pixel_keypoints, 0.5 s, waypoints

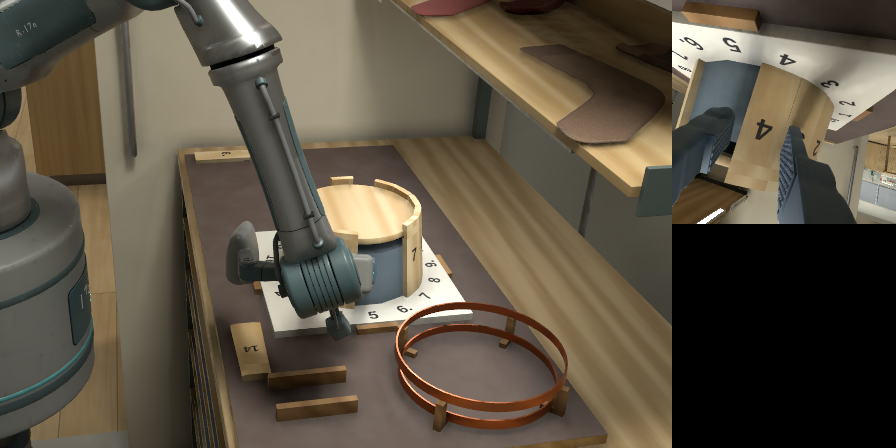R -12 60 1191, 2 0 100, -100 -5 2, 45. Base. Camera 701, 5 -89 -46

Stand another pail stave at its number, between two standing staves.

R487571499512564499465562499 B500500500
